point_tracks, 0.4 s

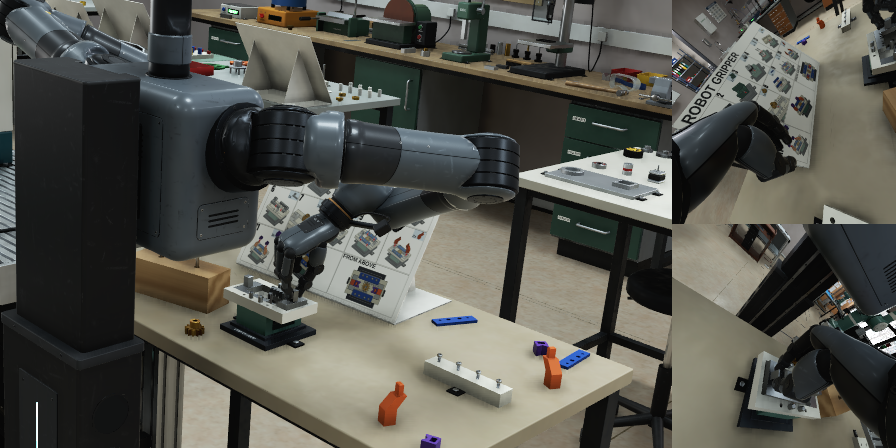R -76 113 1781, -23 91 36, -85 -1 -52, 0, tips 17 34 123, 24 55 125, 6 45 63, -14 43 57. L -214 -59 2099, -8 95 30, -99 -10 5, 19, tips 17 -29 123, 25 -64 125, 6 -64 125, -13 -41 67. Base. Camera 734, 8 -95 -29
0: (306.6, 225.8, 1.738)
1: (296.3, 288.3, 1.786)
2: (286.1, 288.6, 1.775)
3: (0.017, 0.034, 0.123)
4: (0.024, 0.055, 0.125)
5: (0.006, 0.045, 0.063)
6: (-0.014, 0.043, 0.057)
10: (233.1, 136.9, 2.064)
11: (220.8, 193.4, 2.100)
12: (239.4, 195.2, 2.098)
13: (0.017, -0.029, 0.123)
14: (0.025, -0.064, 0.125)
15: (0.006, -0.064, 0.125)
16: (-0.013, -0.041, 0.067)
base: (0.000, 0.000, 0.000)

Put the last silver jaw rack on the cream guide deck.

0: (304.3, 231.1, 1.731)
1: (295.2, 291.7, 1.786)
2: (284.9, 292.4, 1.775)
3: (0.021, 0.049, 0.118)
4: (0.023, 0.040, 0.118)
5: (0.006, 0.045, 0.064)
6: (-0.013, 0.043, 0.057)
10: (233.1, 136.9, 2.064)
11: (220.7, 193.4, 2.100)
12: (239.5, 195.2, 2.098)
14: (0.025, -0.065, 0.125)
